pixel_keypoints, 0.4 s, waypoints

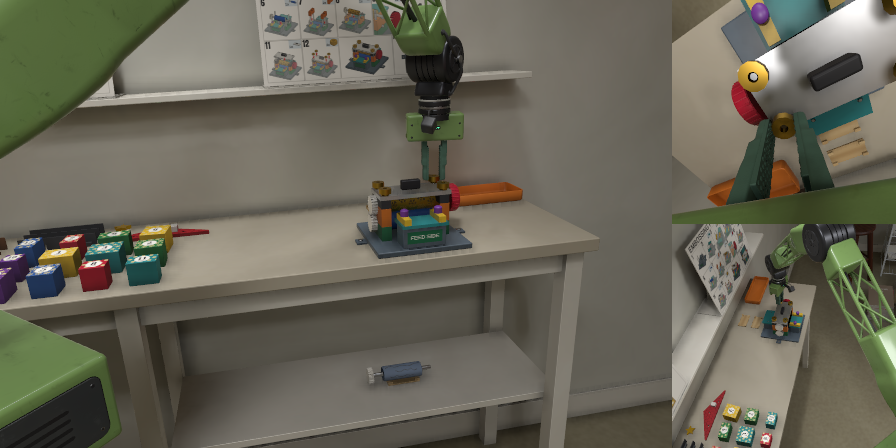R 205 -92 1096, 5 95 32, -100 3 6, 22. Base. Camera 382, -5 -95 -32

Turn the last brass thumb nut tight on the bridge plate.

R596348499610435489583432509 B500500500
